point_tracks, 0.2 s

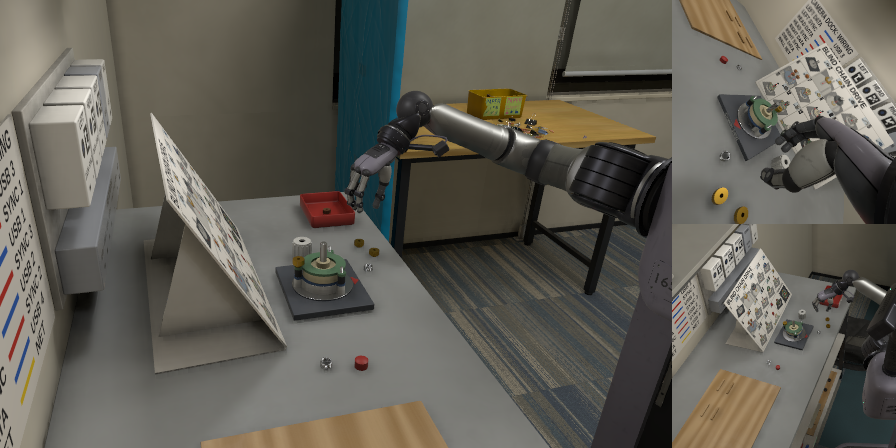R 59 -37 1058, -14 92 36, -77 13 -62, 34, tips 13 16 105, 20 63 105, 5 62 105, -8 34 55. Base. Camera 546, 4 -90 -43
0: (376.5, 141.0, 1.015)
1: (376.4, 201.7, 1.075)
2: (355.5, 204.7, 1.041)
3: (0.013, 0.016, 0.105)
4: (0.020, 0.063, 0.105)
5: (0.005, 0.062, 0.105)
6: (-0.008, 0.034, 0.055)
base: (0.000, 0.000, 0.000)

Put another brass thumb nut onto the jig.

0: (383.0, 150.7, 1.050)
1: (381.2, 208.4, 1.112)
2: (370.1, 214.9, 1.066)
6: (-0.008, 0.034, 0.056)
